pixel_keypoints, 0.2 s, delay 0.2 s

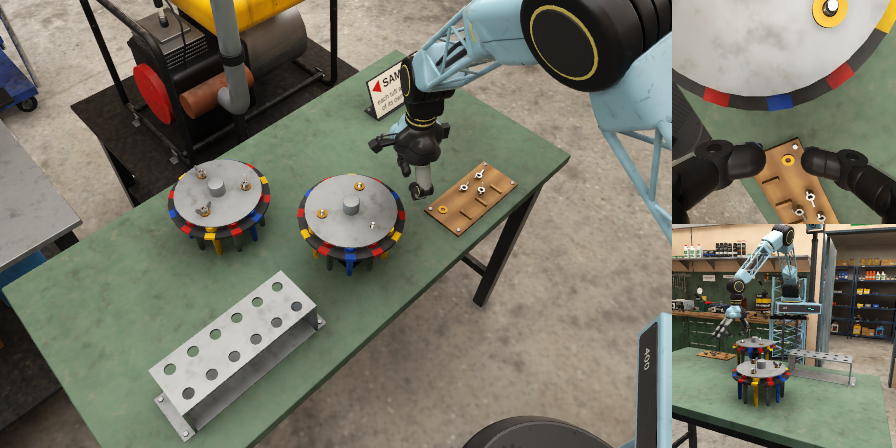R 162 -93 1151, 0 60 80, -26 -77 58, 26, tips 0 -26 158, 30 125 157, 0 23 160, -30 125 157. Base. Camera 1036, 0 -59 -80

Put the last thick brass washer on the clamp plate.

R604401573598468566594442568t500500500i500500500m500500500r500500500 B500500500
